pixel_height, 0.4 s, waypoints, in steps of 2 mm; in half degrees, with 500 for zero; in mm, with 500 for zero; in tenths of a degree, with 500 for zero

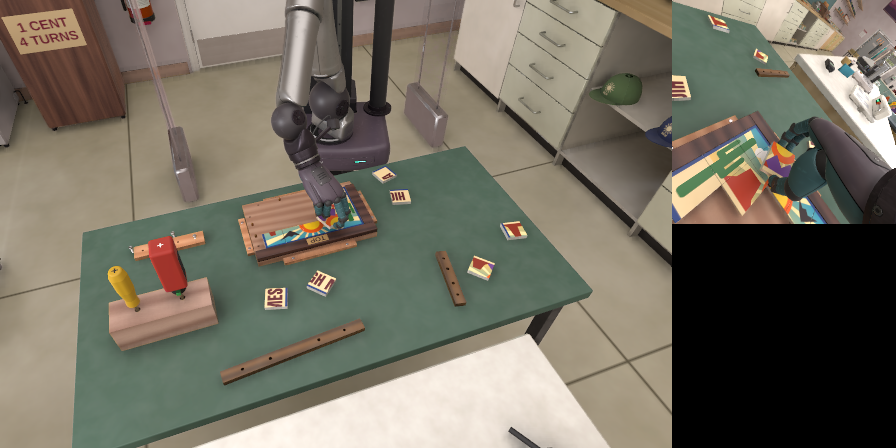R -14 763 753, 0 100 0, 66 0 -75, 43, tips 15 17 124, 24 75 125, 6 76 125, -10 41 57, -21 41 52. Base. Camera 1675, 0 73 69, 100 0 0

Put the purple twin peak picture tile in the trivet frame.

R302201451500545500486t501514498i499492499m499493499r500500500l500500500 B500500500
